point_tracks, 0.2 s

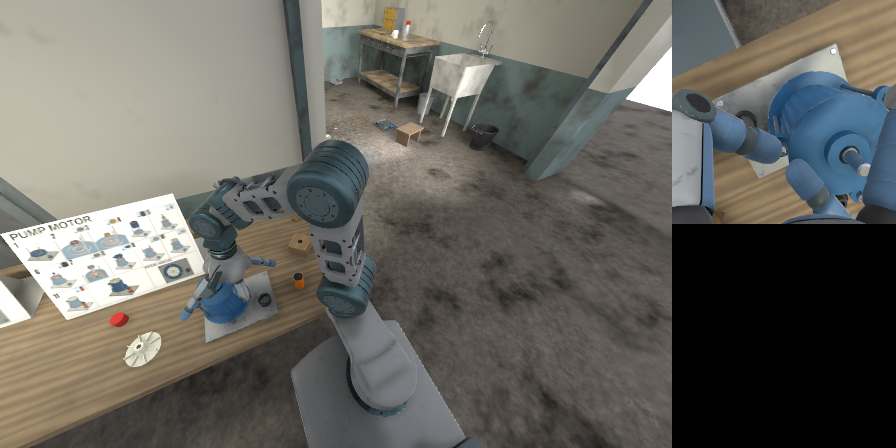R -285 185 631, -13 76 64, -72 -52 47, 12, tips 0 -15 127, 124 0 138, 0 15 127, -124 0 138. Base. Camera 734, 0 -67 -74
0: (226.1, 261.0, 0.554)
1: (236.9, 292.3, 0.624)
2: (231.2, 284.9, 0.639)
3: (0.000, -0.015, 0.127)
4: (0.124, 0.000, 0.138)
5: (0.000, 0.015, 0.127)
6: (-0.124, 0.000, 0.138)
base: (0.000, 0.000, 0.000)

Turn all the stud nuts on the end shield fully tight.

0: (228.2, 262.4, 0.562)
1: (238.4, 293.5, 0.631)
2: (232.7, 286.2, 0.646)
6: (-0.123, 0.000, 0.139)
